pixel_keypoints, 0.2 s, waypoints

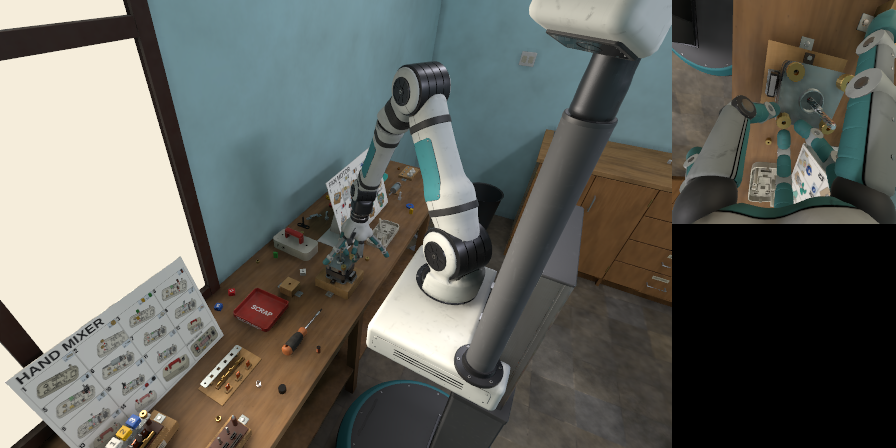R 57 107 1250, -12 84 53, -31 -54 78, 27, tips 0 -21 147, 110 -36 132, 13 17 147, -13 17 147, -112 -37 129. Base. Camera 958, 2 -80 -60

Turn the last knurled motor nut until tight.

R520502502518549504513540497t500505500i502499498m497495500r503496500l500500500 B500500500
